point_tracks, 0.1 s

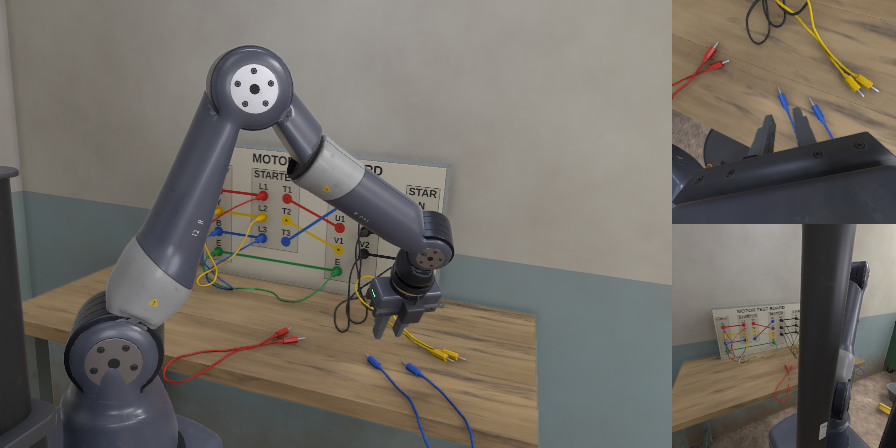R 91 185 946, -20 72 66, 94 -4 33, 28. Base. Camera 503, 5 -97 -25
0: (407.2, 284.4, 0.867)
1: (374.7, 329.8, 0.939)
2: (399.5, 327.1, 0.954)
base: (0.000, 0.000, 0.000)

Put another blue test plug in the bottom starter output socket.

0: (405.8, 282.8, 0.876)
1: (371.8, 328.1, 0.946)
2: (395.7, 324.8, 0.964)
